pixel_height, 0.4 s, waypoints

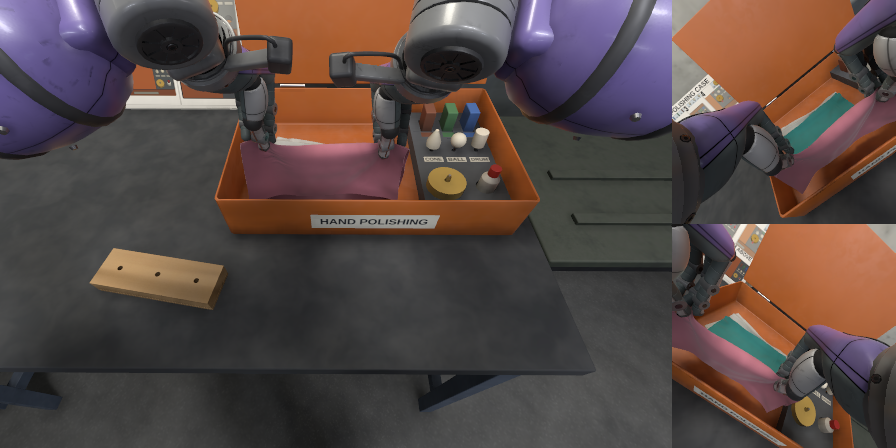R 64 283 344, 0 100 0, -7 0 100, 0, tips 15 33 124, 20 46 124, 4 45 124, -13 47 122. L -96 272 345, 0 100 0, -11 0 -99, 0, tips 15 -35 124, 22 -48 125, 4 -47 123, -12 -47 122. Base. Head 0 54. Camera 439, 0 81 59, 100 0 0

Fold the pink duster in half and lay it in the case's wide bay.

R378151122494500500500t502517494i500492497m500496498 L271145133495500500500t501485495i498511496m500501499 B500500500 E500500
